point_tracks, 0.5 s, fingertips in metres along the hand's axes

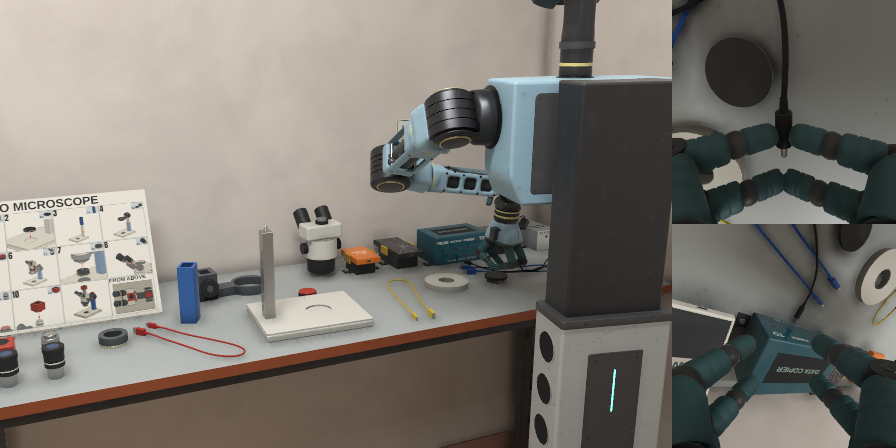R 454 -50 1964, -42 90 9, -58 -19 -79, 42, tips 19 -29 131, 19 29 131, -19 29 131, -19 -29 131. L 400 118 1747, -6 95 31, 65 27 -71, 5, tips 19 10 108, 19 -11 108, -19 -6 107, -19 6 107. Base. Camera 607, -1 -97 -25
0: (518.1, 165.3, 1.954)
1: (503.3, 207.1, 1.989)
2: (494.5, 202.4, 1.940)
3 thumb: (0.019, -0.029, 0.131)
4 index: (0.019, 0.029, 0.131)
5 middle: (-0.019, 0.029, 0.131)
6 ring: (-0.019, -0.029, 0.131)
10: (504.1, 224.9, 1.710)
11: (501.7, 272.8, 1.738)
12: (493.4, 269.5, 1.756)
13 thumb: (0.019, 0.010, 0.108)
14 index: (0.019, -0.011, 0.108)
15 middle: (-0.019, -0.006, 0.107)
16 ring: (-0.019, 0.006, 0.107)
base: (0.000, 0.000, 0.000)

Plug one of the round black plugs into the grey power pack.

0: (520.7, 170.4, 1.935)
1: (503.4, 212.5, 1.959)
2: (495.4, 205.2, 1.910)
10: (503.7, 203.5, 1.703)
11: (494.7, 248.1, 1.753)
12: (490.8, 243.9, 1.770)
13 thumb: (0.019, 0.008, 0.107)
14 index: (0.019, -0.006, 0.106)
15 middle: (-0.019, -0.004, 0.106)
16 ring: (-0.019, 0.004, 0.106)
